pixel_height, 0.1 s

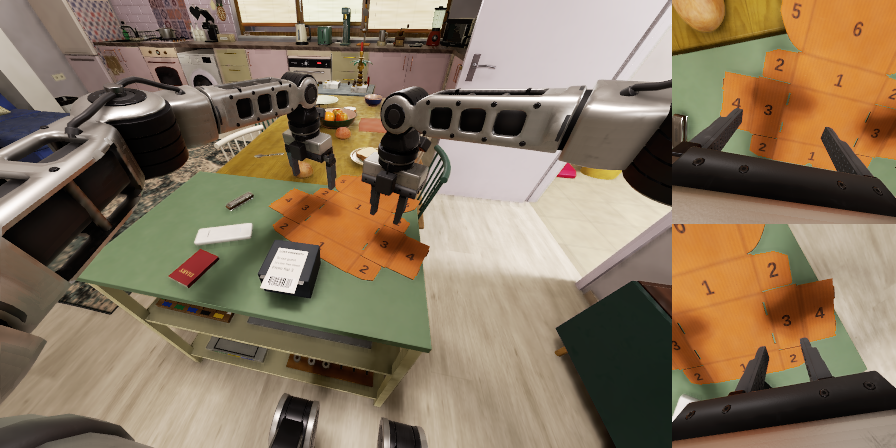R 110 319 377, 0 100 0, 83 0 -56, 45. L -61 318 524, 6 99 9, 83 0 -56, 110. Base. Camera 429, 0 68 73, 100 0 0

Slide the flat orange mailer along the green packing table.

R376221074500500500500 L318189076500500500500 B500500500
